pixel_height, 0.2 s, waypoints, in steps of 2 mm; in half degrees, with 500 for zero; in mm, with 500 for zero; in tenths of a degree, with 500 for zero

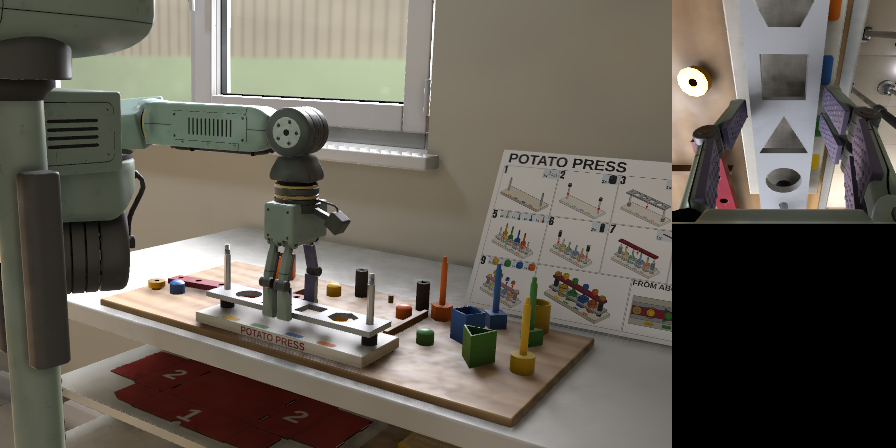R -51 319 1024, 0 100 0, -56 0 -83, 68. Base. Camera 1184, 1 19 98, 100 -3 0

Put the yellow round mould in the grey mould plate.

R294293437500501500500 B500500500
